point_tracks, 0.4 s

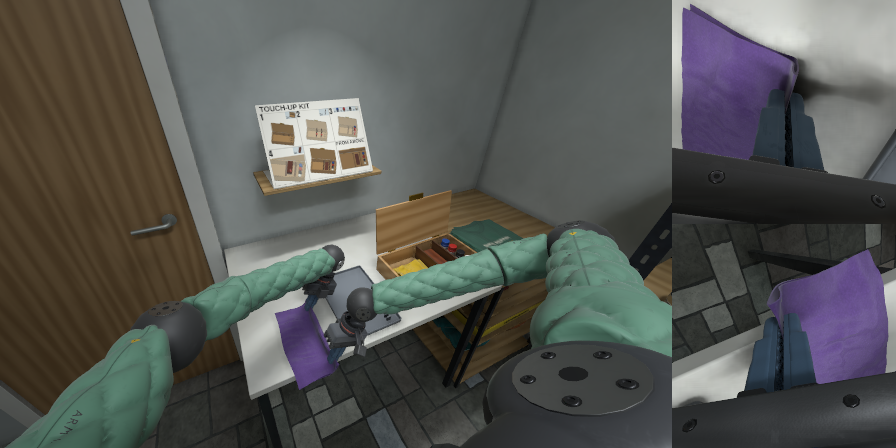R -9 392 793, -39 86 34, -82 -16 -55, 3. L -95 290 950, -38 86 34, 82 15 55, 2. Base. Head -35 32. Camera 782, 0 -84 -54
0: (348.6, 327.4, 0.752)
1: (335.2, 356.8, 0.799)
2: (328.7, 357.6, 0.787)
10: (320.4, 278.6, 0.910)
11: (310.7, 305.6, 0.956)
12: (305.1, 305.7, 0.944)
base: (0.000, 0.000, 0.000)
head: (-0.611, 0.560)

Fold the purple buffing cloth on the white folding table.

0: (348.5, 327.4, 0.753)
1: (338.6, 356.2, 0.806)
2: (325.1, 358.1, 0.780)
10: (320.7, 278.6, 0.909)
11: (314.1, 305.6, 0.963)
12: (302.2, 305.8, 0.937)
head: (-0.609, 0.560)
